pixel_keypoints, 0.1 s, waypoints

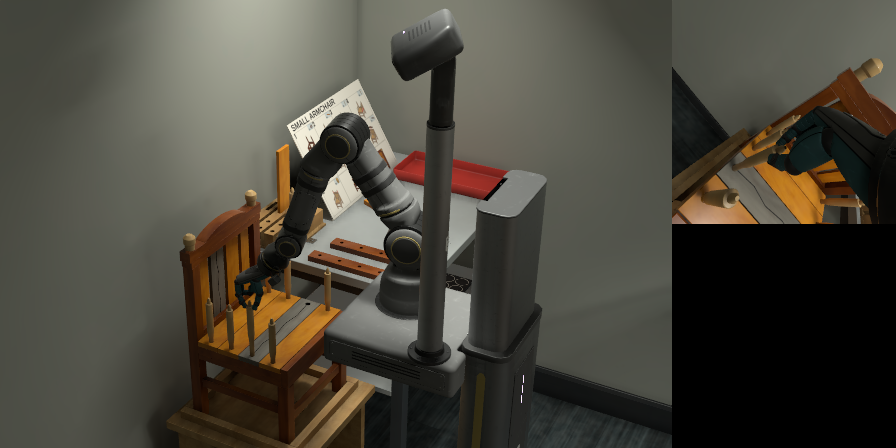R -205 191 2586, 0 88 48, -94 -17 31, 5, tips 13 26 104, 13 50 105, 6 37 55. Base. Camera 1782, 0 -88 -47

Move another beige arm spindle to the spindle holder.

R411543496416609497409607496t501513496i502488496m500500498 B500500500
